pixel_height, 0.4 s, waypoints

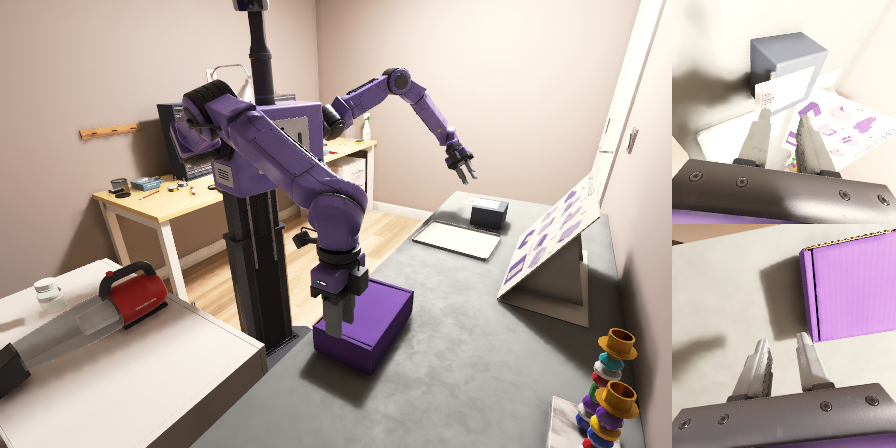R -2 390 461, -1 100 0, 53 0 85, 30. L 516 386 1278, 28 68 -68, 63 -67 -40, 30. Base. Camera 535, -1 41 91, 100 2 0

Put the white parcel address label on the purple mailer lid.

R339321145 L459192093471502456500 B500500500
